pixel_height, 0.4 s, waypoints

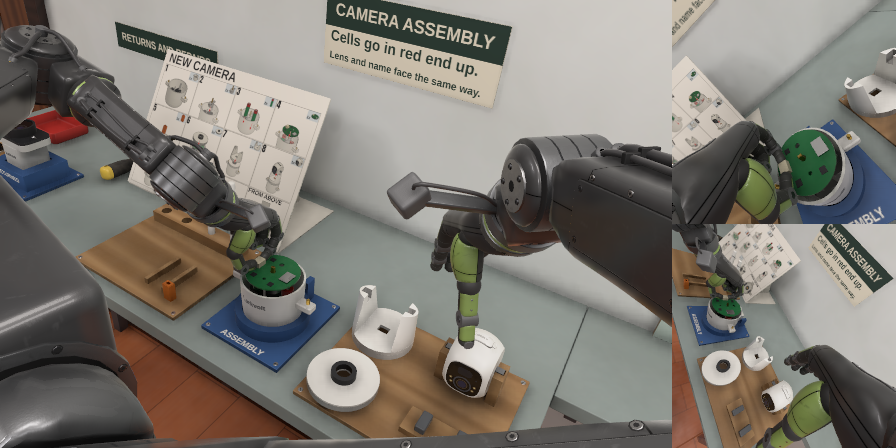R 151 369 432, 0 100 -1, -4 1 100, 96, tips 15 -12 123, 21 106 124, 4 106 125, -13 107 122, -28 104 102. L -84 522 658, 3 100 2, -57 3 -82, 5, tips 18 -33 106, 18 -59 108, 7 -45 63, -10 -42 56, -22 -42 51. Base. Camera 608, 4 55 83, 100 -7 0

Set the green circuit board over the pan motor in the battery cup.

R452294239 L257267082500500500495t499495498i502508496m500500501r500500500l501500500 B500500500
